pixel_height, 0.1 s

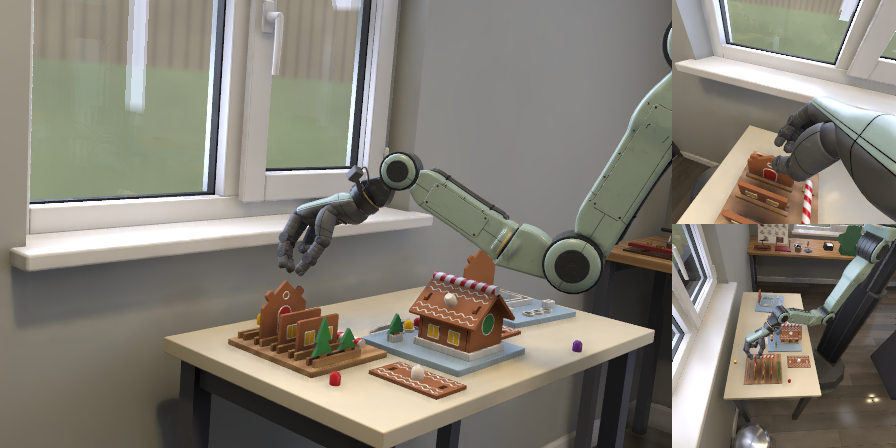R -48 344 1567, -35 88 -31, -72 -4 70, 16, tips 19 39 148, 31 73 150, 8 73 150, -13 49 80. Base. Camera 501, 1 17 99, 100 -8 0

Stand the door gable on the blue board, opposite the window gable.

R293265153500500501499t500500500i500501500m500500500r500500500 B500500500
